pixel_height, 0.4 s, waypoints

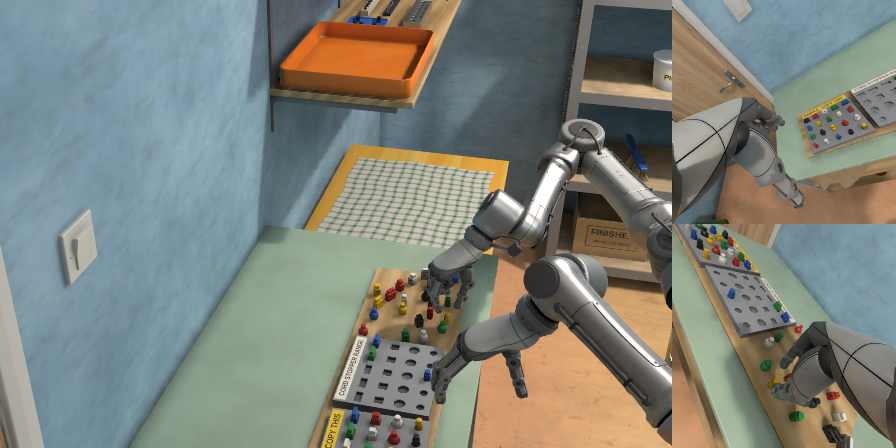R 248 1103 1554, -1 100 -1, -95 -1 -31, 14, tips 15 29 134, 17 73 136, 6 47 80, -11 43 71. L 225 885 1035, 0 100 0, 100 0 -2, 104, tips 9 10 133, 25 -112 135, 6 -113 135, -11 -113 131. Base. Camera 1164, 0 50 86, 100 -1 0

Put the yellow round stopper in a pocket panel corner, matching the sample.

R448304058500500500499t500500500i500500500m500500500r500500500 L479386279500500500500 B500500500
